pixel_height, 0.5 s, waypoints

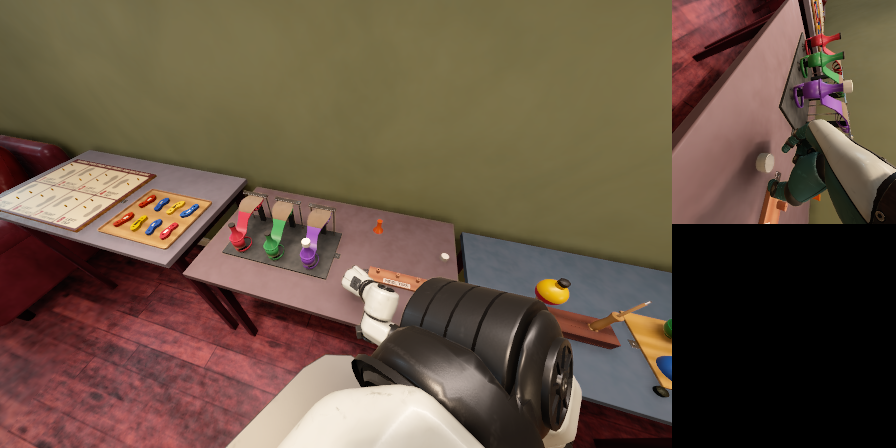R 78 715 397, 31 81 50, -85 0 52, 28, tips 15 17 124, 15 77 126, 6 44 74, -10 40 66, -22 39 59. Base. Head -44 46. Camera 758, 0 73 69, 100 0 0

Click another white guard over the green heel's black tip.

R357286018t500500500i500500500m500500500r500500499l501500500 B500500500 E500500
